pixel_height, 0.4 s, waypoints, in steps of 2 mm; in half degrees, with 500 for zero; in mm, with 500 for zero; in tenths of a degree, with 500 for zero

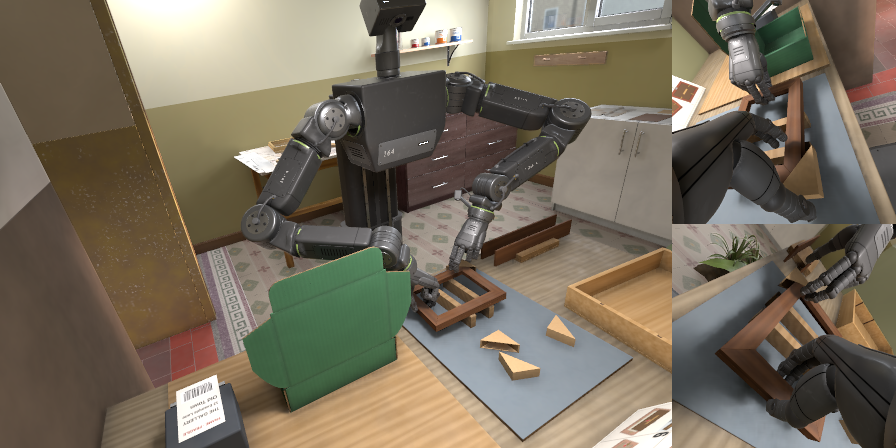R 133 569 679, -4 99 -16, 92 10 37, 18, tips 12 24 104, 20 54 105, 5 55 105, -9 36 47, -18 35 43. L 267 532 807, -5 98 20, 64 -12 76, 71, tips 13 3 105, 20 -81 105, 5 -81 105, -8 -34 55, -18 -33 50. Base. Camera 1442, -6 43 90, 99 13 0

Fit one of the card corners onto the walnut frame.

R420305436500500500485t503526490i498487495m500488495r500500500l501499501 L460259455498462506501t500500500i500499500m500500500r500500500l500500499 B500500500
